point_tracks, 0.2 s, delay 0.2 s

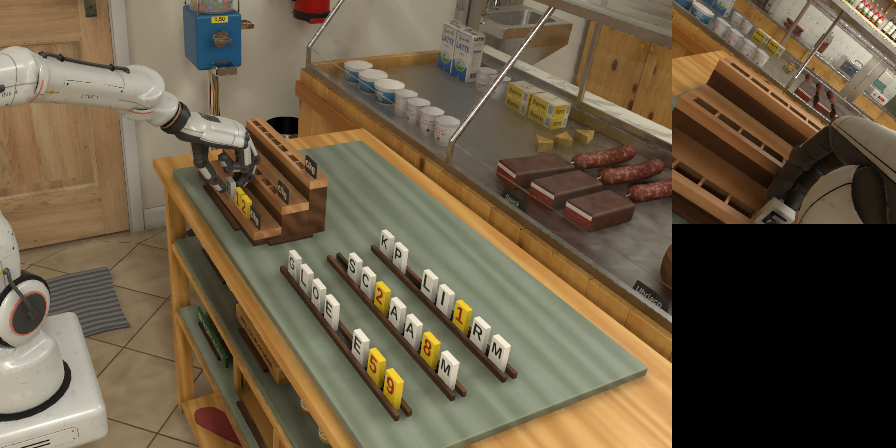R -228 -91 1509, 11 81 58, 88 -35 32, 18, tips 21 46 176, 34 87 178, 9 85 177, -14 57 89, -31 56 82. Base. Camera 784, 6 -86 -51
0: (216.7, 130.8, 1.439)
1: (220.1, 183.4, 1.503)
2: (236.7, 177.5, 1.515)
3: (0.021, 0.046, 0.176)
4: (0.034, 0.087, 0.178)
5: (0.009, 0.085, 0.177)
6: (-0.014, 0.057, 0.089)
7: (-0.031, 0.056, 0.082)
base: (0.000, 0.000, 0.000)

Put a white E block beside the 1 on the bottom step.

0: (219.7, 116.5, 1.407)
1: (221.4, 171.4, 1.470)
2: (241.5, 164.3, 1.484)
3: (0.021, 0.043, 0.176)
4: (0.034, 0.089, 0.178)
5: (0.009, 0.092, 0.178)
6: (-0.014, 0.057, 0.093)
7: (-0.030, 0.056, 0.084)
